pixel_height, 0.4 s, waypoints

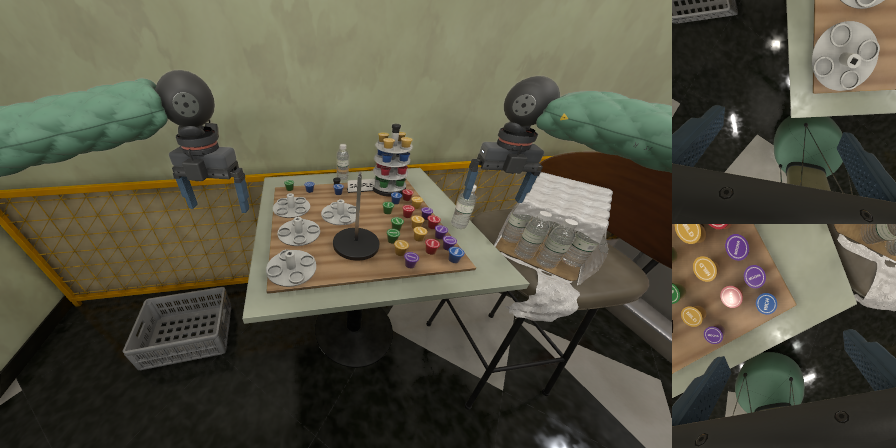R 378 324 560, 0 100 0, 99 0 -14, 110. L -255 306 493, 0 100 0, 99 0 -14, 110. Base. Camera 566, 0 59 81, 100 0 0

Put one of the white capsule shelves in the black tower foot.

R492194242500500500500 L217203259 B562500500
